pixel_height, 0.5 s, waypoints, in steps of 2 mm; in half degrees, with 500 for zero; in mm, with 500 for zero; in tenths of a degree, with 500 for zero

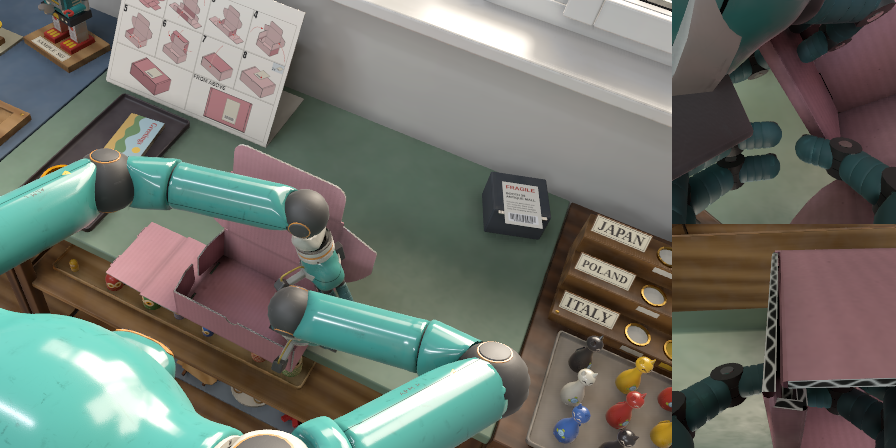R 75 1074 626, 16 92 37, -91 0 41, 6, tips 0 -11 129, 12 12 131, -12 11 128. L 112 1012 655, 29 96 -4, -49 18 85, 9, tips 0 16 135, 12 -10 130, -12 -10 130. Base. Camera 1861, 9 77 63, 99 -11 0

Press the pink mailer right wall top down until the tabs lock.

R307336392500500500495t500503499i500499500m500496498 L331309413499501500503t500503500i500500500m500500500 B500500500
